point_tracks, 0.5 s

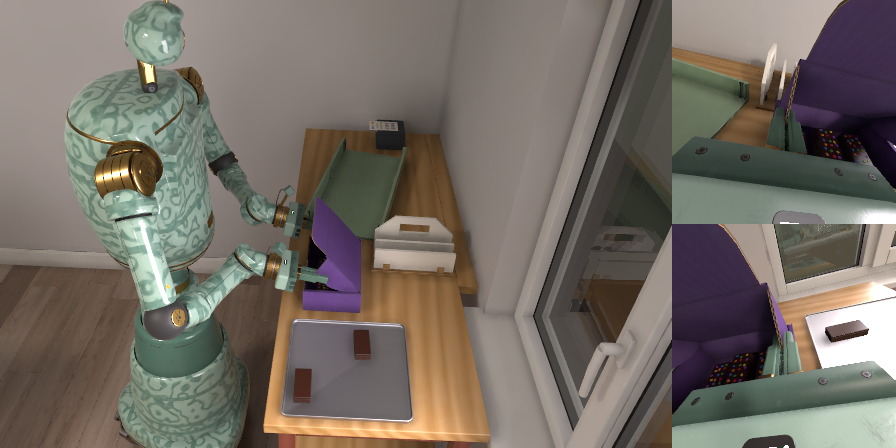R -33 140 1520, 97 22 14, -1 59 -81, 2. L -29 11 1692, 96 24 13, -4 60 -80, 2. Base. Camera 1129, 4 -80 -59
0: (277.5, 267.0, 1.503)
1: (322.4, 273.7, 1.529)
2: (322.1, 279.3, 1.511)
10: (285.3, 216.6, 1.676)
11: (325.0, 228.9, 1.683)
12: (325.4, 224.3, 1.700)
base: (0.000, 0.000, 0.000)

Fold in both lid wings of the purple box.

0: (277.1, 268.7, 1.506)
1: (321.9, 275.4, 1.531)
2: (321.7, 280.5, 1.515)
10: (284.9, 218.4, 1.678)
11: (324.8, 229.8, 1.685)
12: (325.2, 225.5, 1.701)
